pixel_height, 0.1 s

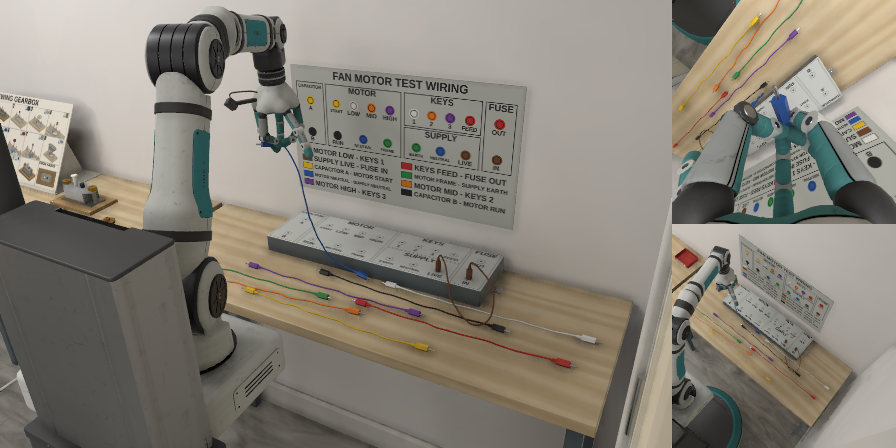R -149 493 1337, 4 100 2, 58 -3 82, 0, tips 0 -5 133, 9 -3 147, 6 5 134, -5 5 134, -110 -36 130. Base. Camera 814, -2 46 89, 100 5 0

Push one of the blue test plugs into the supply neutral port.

R296148329500502498507t500517482i486505491m487485483r512486484l498499499 B500500500
